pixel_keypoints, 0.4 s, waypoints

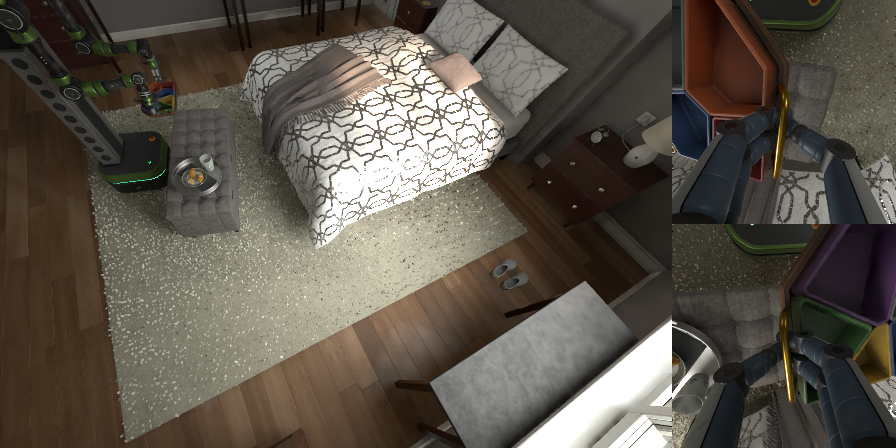R -1204 -754 1874, -15 24 96, -19 -96 21, 0, tips 0 -1 143, 12 1 144, -12 -1 145. L -1281 -1046 2026, -3 69 73, -24 -71 66, 0, tips 0 1 143, 12 0 144, -12 2 145. Base. Camera 2152, 9 -48 -87

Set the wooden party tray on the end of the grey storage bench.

R320333548t500526481i500481488m500479486 L324277544331302542330303542t500474481i500519488m500521486 B500500500
